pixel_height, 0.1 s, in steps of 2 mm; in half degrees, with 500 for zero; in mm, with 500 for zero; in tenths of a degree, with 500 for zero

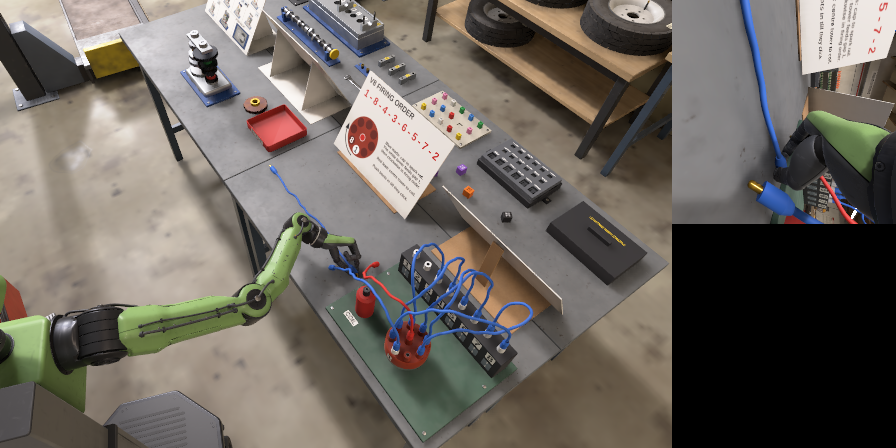R 55 1281 754, 42 64 -64, 84 0 55, 3, tips 15 33 124, 16 59 125, 6 44 68, -10 40 61. Base. Camera 2113, 0 81 58, 100 0 0

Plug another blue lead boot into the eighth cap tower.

R352267417500500500497t503523492i504478490m500500498r500501498
